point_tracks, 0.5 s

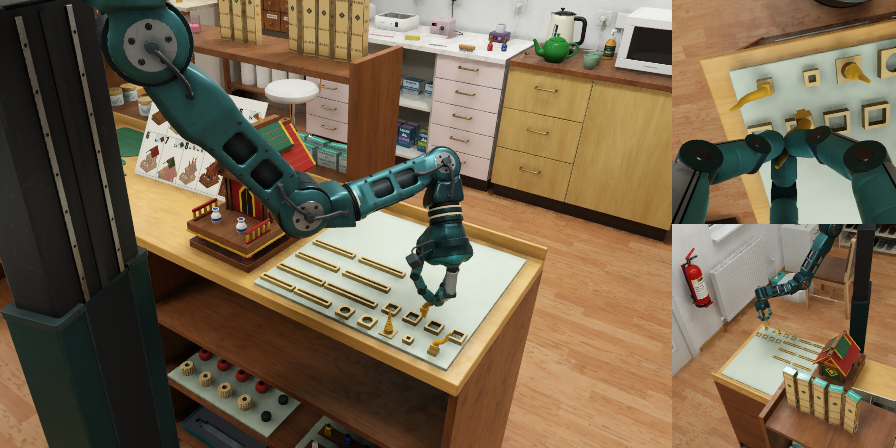R 188 135 1078, -4 86 51, -25 -50 83, 2, tips 0 -9 152, 9 5 152, -7 4 152. Base. Camera 1627, 2 -87 -50
0: (444.4, 241.2, 1.017)
1: (437.8, 298.9, 1.069)
2: (433.2, 291.8, 1.087)
3: (0.000, -0.009, 0.152)
4: (0.009, 0.005, 0.152)
5: (-0.007, 0.004, 0.152)
base: (0.000, 0.000, 0.000)

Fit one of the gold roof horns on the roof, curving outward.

0: (486.1, 181.3, 0.981)
1: (478.5, 244.0, 1.033)
2: (471.6, 238.6, 1.048)
3: (0.000, -0.002, 0.148)
4: (0.000, 0.000, 0.146)
5: (0.002, -0.002, 0.146)
